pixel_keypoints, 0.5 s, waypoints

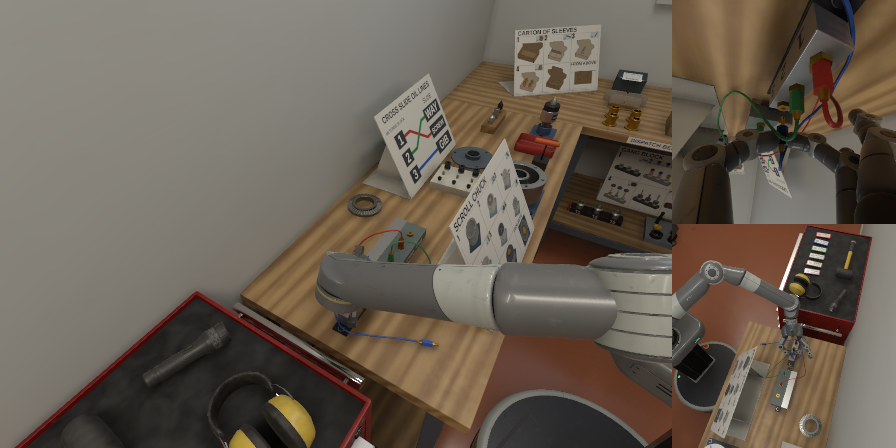R 70 119 904, 21 7 97, -97 -12 22, 7, tips 0 -18 159, 30 93 177, 0 12 162, -30 93 177. Camera 783, -4 -75 -66

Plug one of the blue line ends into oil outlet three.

R520585509531579509523577507t500513492i500500500m500479487r500500500
